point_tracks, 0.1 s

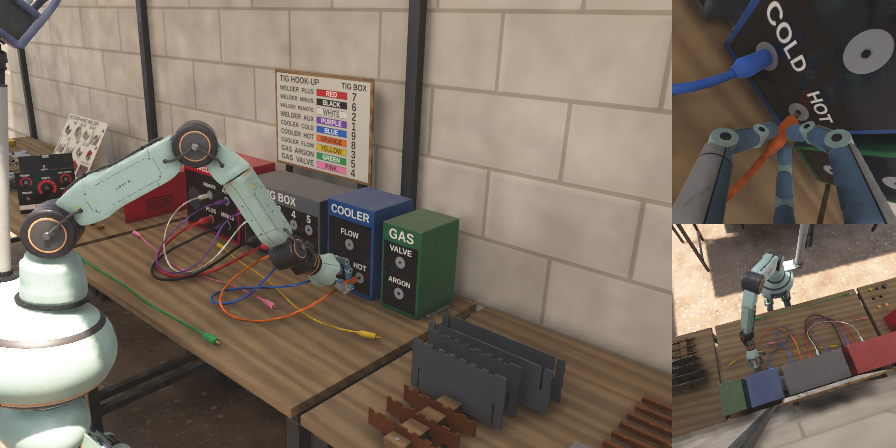R 29 158 1724, 58 34 74, 81 -25 -53, 15, tips 0 -17 145, 10 6 143, -15 9 145. Base. Camera 782, 1 -94 -33
0: (319.3, 267.3, 1.636)
1: (340.2, 281.1, 1.733)
2: (350.4, 278.6, 1.715)
3: (0.000, -0.017, 0.145)
4: (0.010, 0.006, 0.143)
5: (-0.015, 0.009, 0.145)
base: (0.000, 0.000, 0.000)

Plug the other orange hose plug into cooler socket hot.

0: (321.0, 267.8, 1.638)
1: (343.7, 280.8, 1.733)
2: (349.8, 279.3, 1.722)
3: (0.000, -0.010, 0.143)
5: (-0.009, 0.002, 0.142)
